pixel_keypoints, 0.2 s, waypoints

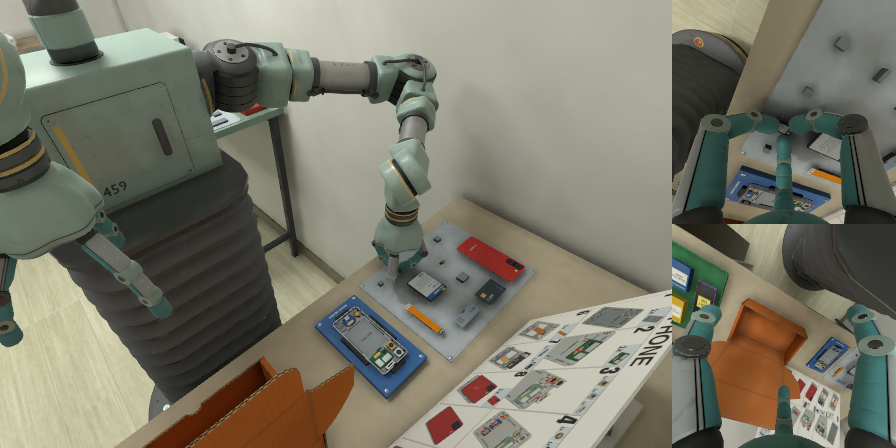R -260 70 403, 4 75 67, 75 -46 48, 142, tips 0 -82 147, 71 41 147, -71 41 147. L 126 98 784, 4 75 66, 98 -17 12, 14, tips 0 15 133, 12 -7 132, -14 -8 133. Base. Camera 608, -4 -75 -66

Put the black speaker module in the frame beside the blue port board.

R199464500176661501333538500 L558500467559563469549565472t500498499i498501500m503503498 B500500500
